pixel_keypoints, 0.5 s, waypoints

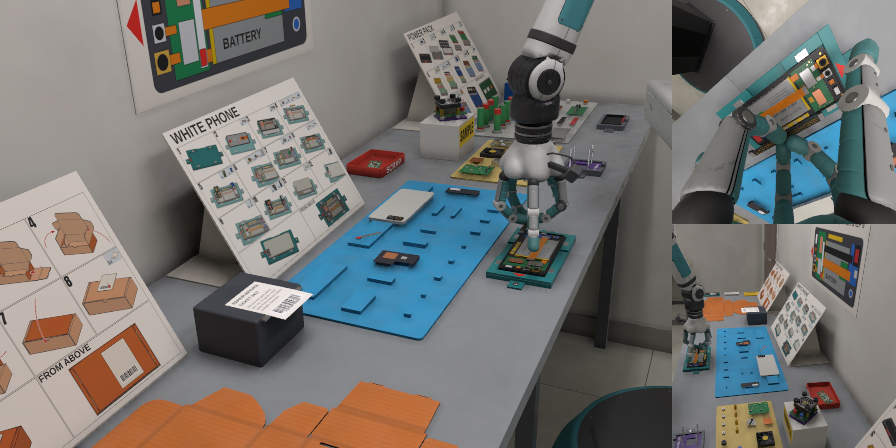R 333 -3 1264, 6 92 39, -88 -14 45, 4, tips 0 -9 132, 103 -34 138, 7 8 133, -7 8 133, -101 -33 138. Base. Camera 576, -6 -92 -39

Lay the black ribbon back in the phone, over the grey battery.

R692424510694522511683520509t500500499i503499498m498499499r502499499l500500500 B500500500
